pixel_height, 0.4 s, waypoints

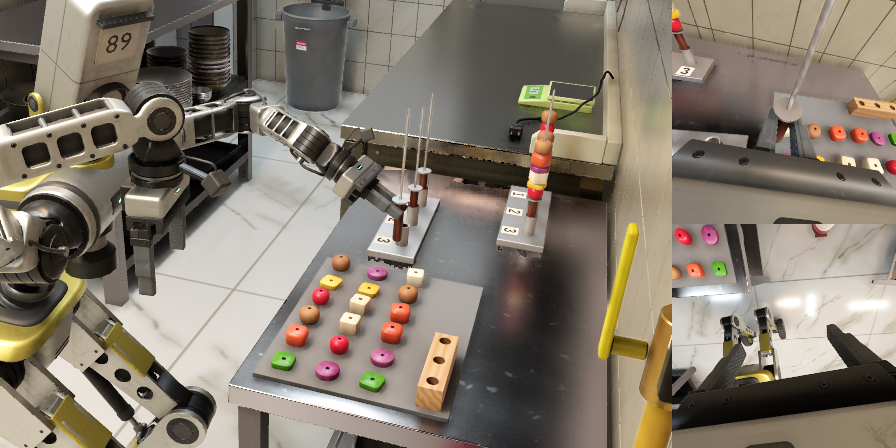R -203 536 902, 0 100 0, -14 0 -99, 110. L 150 667 1353, 81 47 -35, -39 0 -92, 17. Base. Camera 812, 2 46 89, 100 -5 0

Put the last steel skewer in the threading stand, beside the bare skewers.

R162261276 L394197142500496500493 B500500500
